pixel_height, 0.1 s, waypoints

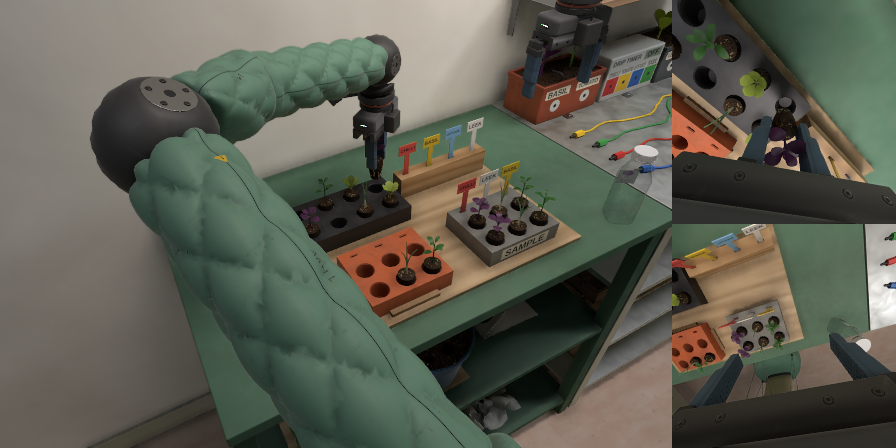R 365 372 771, 0 100 0, 93 0 38, 110. L 51 541 818, 0 100 0, 49 0 87, 32. Camera 670, -4 66 75, 100 6 0

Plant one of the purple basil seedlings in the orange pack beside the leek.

R556081298500500500500 L376144176500500500498
